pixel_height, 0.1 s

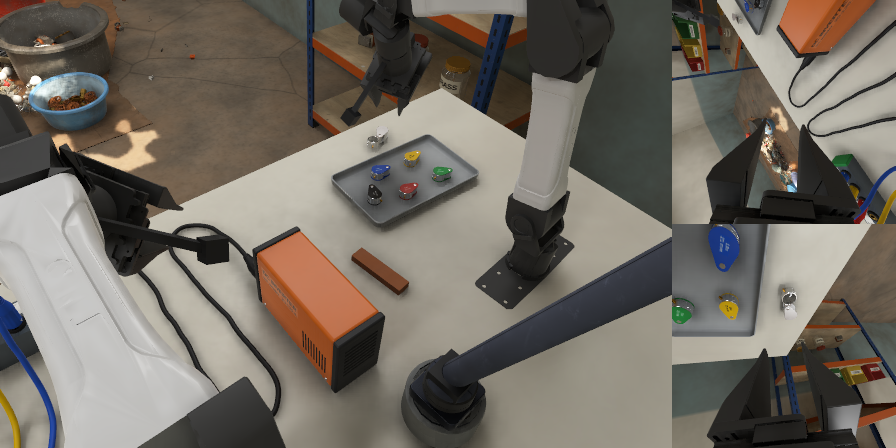R 115 545 829, 21 84 50, -88 -7 47, 44. L -174 422 393, 8 69 72, -34 69 -63, 44. Camera 649, 2 72 69, 100 -3 0

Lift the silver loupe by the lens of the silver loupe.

R376109089491514499500 L191192251501511485500
